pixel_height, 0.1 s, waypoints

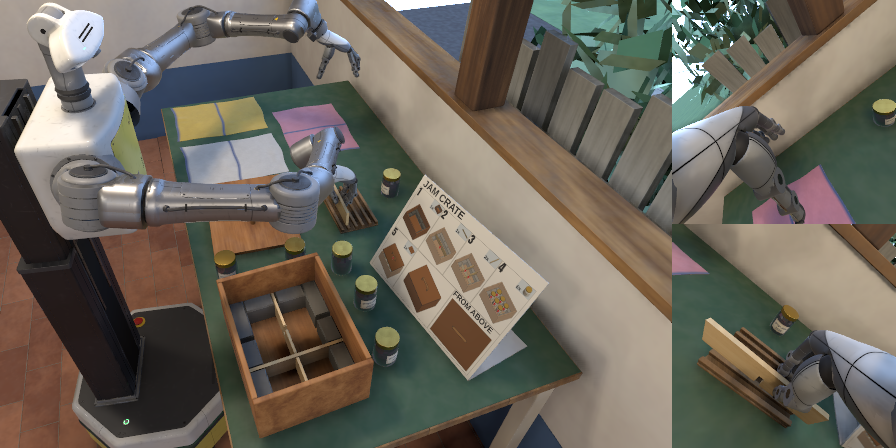R 33 966 1149, 0 100 0, 92 0 40, 2, tips 17 39 134, 25 58 135, 6 57 135, -11 55 132. L 23 744 1514, 0 100 0, -96 0 -28, 104, tips 9 10 133, 25 -112 135, 6 -113 135, -11 -113 131. Base. Camera 1046, 2 68 73, 100 -2 0

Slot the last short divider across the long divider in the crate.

R339182140500501501498t502524490i497486494m500493496r500496498 L337073302500502500500 B500500500
